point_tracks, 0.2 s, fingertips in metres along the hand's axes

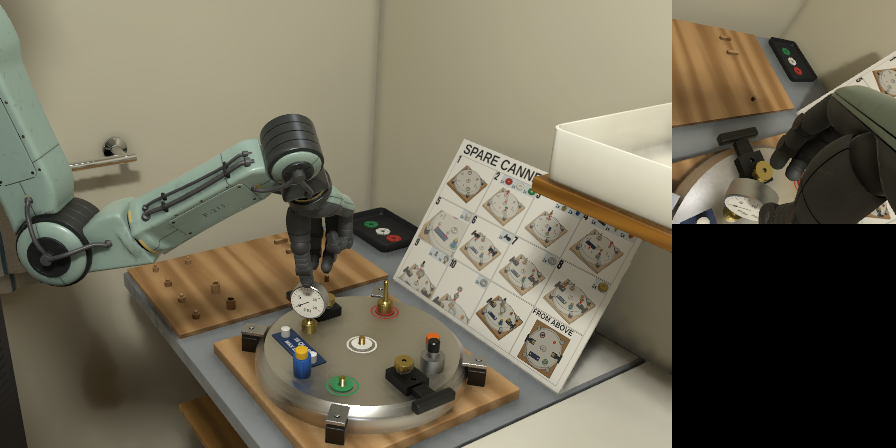R -34 66 1140, -1 91 41, 34 -38 86, 33, tips 19 30 148, 30 82 150, 8 82 150, -13 49 80. Base. Camera 696, 3 -91 -41
0: (312.7, 193.4, 1.091)
1: (306.0, 274.5, 1.118)
2: (319.0, 259.3, 1.163)
3 thumb: (0.019, 0.030, 0.148)
4 index: (0.030, 0.082, 0.150)
5 middle: (0.008, 0.082, 0.150)
6 ring: (-0.013, 0.049, 0.080)
base: (0.000, 0.000, 0.000)

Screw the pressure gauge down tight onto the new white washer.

0: (312.0, 195.6, 1.092)
1: (305.0, 276.8, 1.117)
2: (316.3, 261.5, 1.164)
